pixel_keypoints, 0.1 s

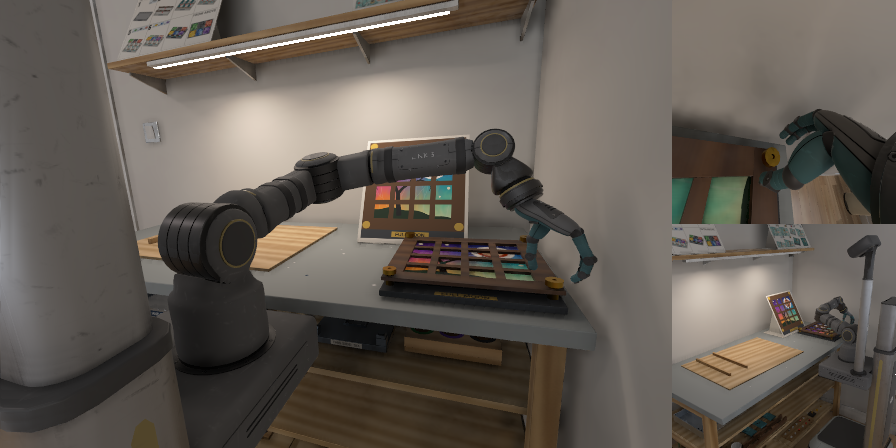R 352 72 535, 7 97 22, 57 14 -81, 52, tips 13 7 104, 18 72 105, 3 72 105. Base. Camera 273, -6 -97 -22

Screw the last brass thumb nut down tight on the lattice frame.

R709412494682519491727531498t499500500i500500500m500500500
